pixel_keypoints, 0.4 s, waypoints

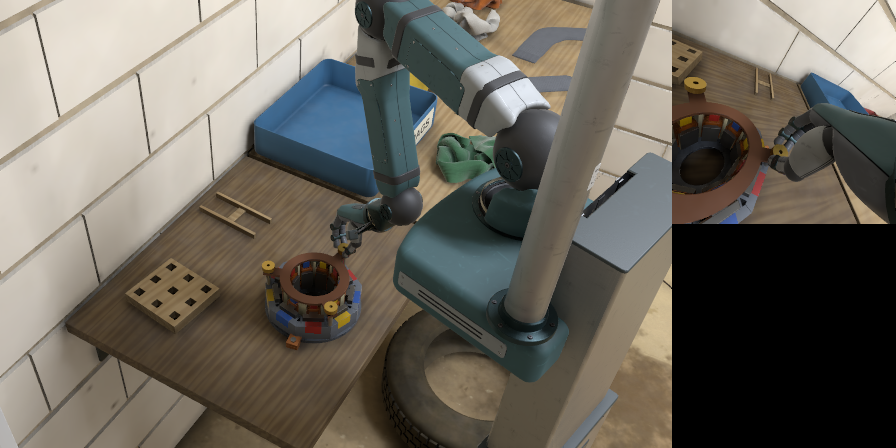R 18 49 1575, -19 75 64, -43 -65 63, 16, tips 18 33 123, 24 63 124, 6 65 124. Base. Camera 1214, 5 -73 -68

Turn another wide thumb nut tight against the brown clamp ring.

R525468503510539504507527498t498529487i498488496m499486494
